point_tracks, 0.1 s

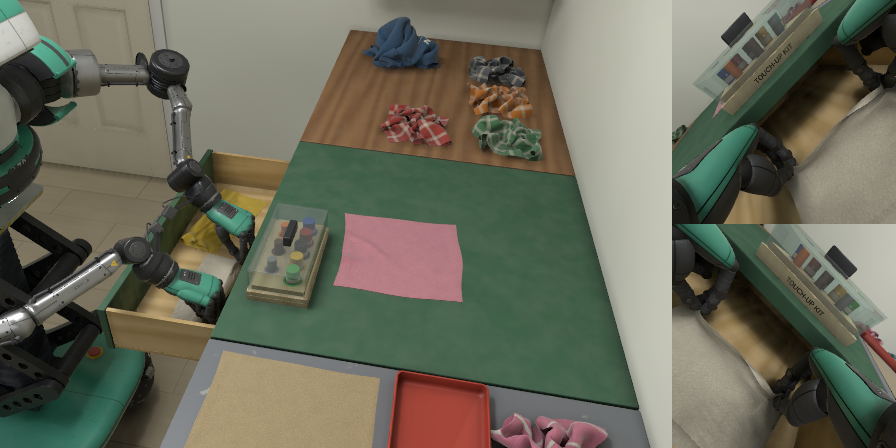R -253 187 1217, 9 81 58, 100 -10 -2, 0, tips 14 34 124, 24 45 124, 7 47 124, -10 43 56, -22 42 51. L -217 75 1366, 10 80 59, -92 -14 36, 0, tips 17 -43 122, 26 -53 126, 6 -51 123, -10 -42 56, -22 -42 51. Base. Camera 1643, 5 -79 -60
0: (197.5, 270.1, 1.147)
1: (205.8, 315.3, 1.217)
2: (215.6, 314.4, 1.217)
3: (0.014, 0.034, 0.124)
4: (0.024, 0.045, 0.124)
5: (0.007, 0.047, 0.124)
6: (-0.010, 0.043, 0.056)
7: (-0.022, 0.042, 0.051)
10: (229.2, 213.0, 1.296)
11: (236.2, 255.0, 1.369)
12: (243.8, 256.4, 1.362)
13: (0.017, -0.043, 0.122)
14: (0.026, -0.053, 0.126)
15: (0.006, -0.051, 0.123)
16: (-0.010, -0.042, 0.056)
17: (-0.022, -0.042, 0.051)
base: (0.000, 0.000, 0.000)

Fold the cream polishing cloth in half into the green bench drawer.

0: (198.0, 272.0, 1.150)
1: (207.8, 317.2, 1.219)
2: (217.4, 316.1, 1.219)
3: (0.018, 0.062, 0.112)
4: (0.019, 0.034, 0.118)
5: (0.004, 0.036, 0.117)
7: (-0.021, 0.041, 0.052)
10: (229.5, 215.8, 1.301)
11: (237.7, 257.7, 1.374)
12: (245.3, 258.9, 1.367)
13: (0.018, -0.065, 0.112)
14: (0.020, -0.037, 0.119)
15: (0.005, -0.044, 0.119)
16: (-0.011, -0.043, 0.056)
17: (-0.021, -0.042, 0.051)
